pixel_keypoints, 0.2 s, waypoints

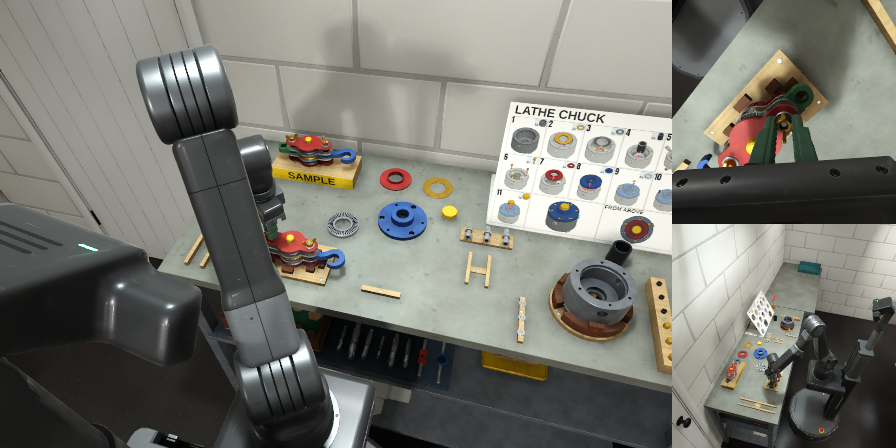R -152 16 1104, 7 67 74, -55 -60 58, 16. Base. Camera 921, -7 -66 -75

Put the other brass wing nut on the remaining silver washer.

R425453500434516501435502499 B500500500
